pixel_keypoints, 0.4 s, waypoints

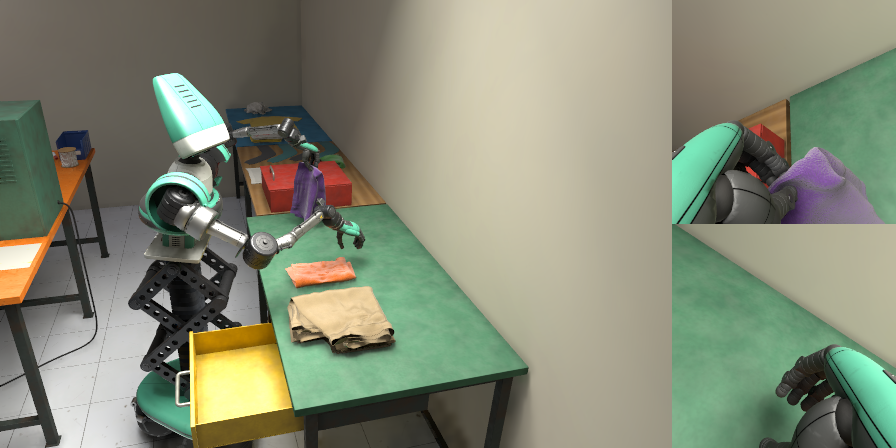R 51 80 2064, -1 79 61, 93 -22 29, 40, tips 15 19 125, 21 74 125, 4 74 125, -12 75 122, -28 77 109. L -108 -237 2263, 0 90 45, -82 26 -51, 0, tips 16 -45 121, 19 -61 126, 2 -60 126, -12 -53 122, -28 -54 109. Base. Camera 1841, 1 -90 -43

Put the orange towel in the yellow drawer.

R515496480502537469517538471t500500500i500500500m500501500r500500500 L473377500473416501475416499t503476487i501521491m502512494r500500500l500500500 B500500500
